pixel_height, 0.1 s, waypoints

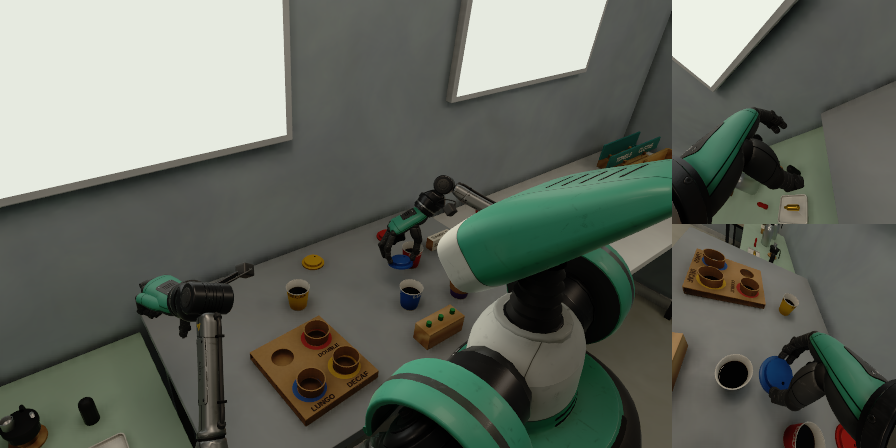R 195 741 999, 2 99 -14, -99 0 -13, 47, tips 15 17 124, 24 79 126, 6 78 125, -10 42 56, -22 42 51. L -307 639 659, -27 94 21, 73 34 -59, 80, tips 15 1 124, 24 -94 125, 7 -94 125, -10 -40 66, -22 -39 59. Base. Camera 852, 1 54 84, 100 -3 0

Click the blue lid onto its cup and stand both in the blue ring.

R407257116497496499486t501513498i499492499m500494499r500500500l501499501 L167314213500500500501t500501500i500500500m500500500r500500500l501500500
